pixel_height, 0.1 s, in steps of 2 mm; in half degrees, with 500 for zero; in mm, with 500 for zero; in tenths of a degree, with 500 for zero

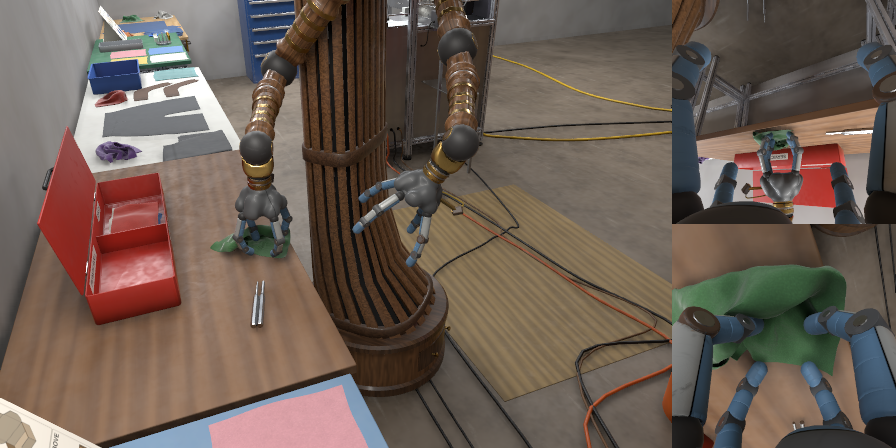R -218 726 1141, -4 100 5, 63 7 -77, 69, tips 0 -45 179, 44 0 179, 0 44 179, -44 0 179. L 109 655 1085, -57 82 7, 48 40 -78, 195, tips 0 109 179, 110 0 179, 0 -110 179, -110 0 179. Base. Camera 1599, -2 51 86, 100 3 0

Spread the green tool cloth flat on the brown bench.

R263242436500501500506t500496500i505500500m500503500r495500500 L386227472t500500500i500500500m500500500r500500500 B500500500
